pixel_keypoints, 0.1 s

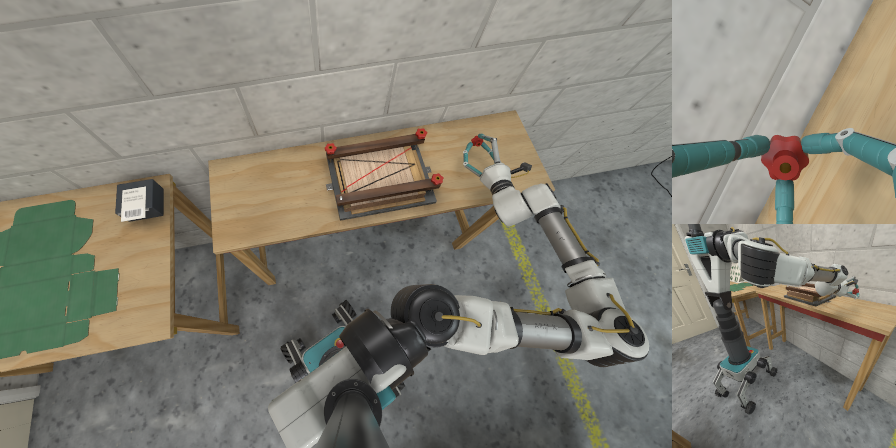R 471 -272 1037, -5 -80 60, 2 60 80, 30, tips 0 -19 198, 18 12 198, -19 12 198. Base. Head -34 69. Camera 1788, -1 -36 -93

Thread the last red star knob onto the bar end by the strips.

R649420525641371517634395529t498533488i449477472m556471463 B500500500
